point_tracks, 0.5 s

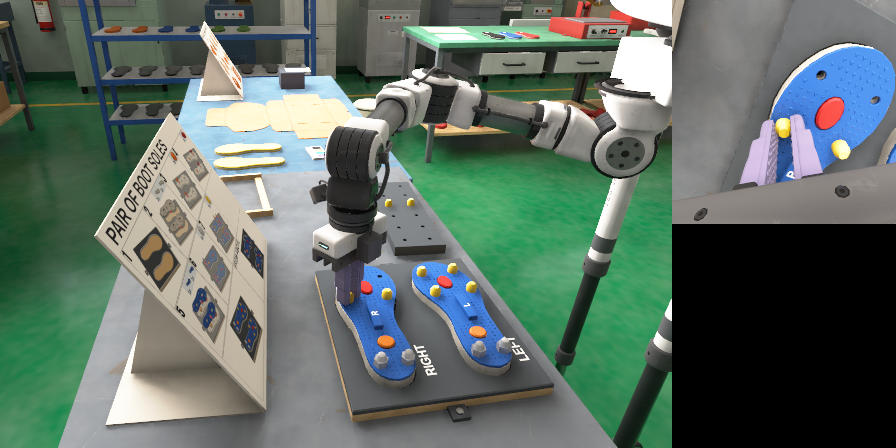R 20 104 762, -2 88 48, 68 -34 65, 14. Base. Camera 510, 2 -88 -48
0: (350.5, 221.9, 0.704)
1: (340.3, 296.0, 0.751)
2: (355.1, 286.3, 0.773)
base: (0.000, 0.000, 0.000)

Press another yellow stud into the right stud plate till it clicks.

0: (350.8, 224.1, 0.705)
1: (337.8, 299.8, 0.748)
2: (358.2, 286.4, 0.778)
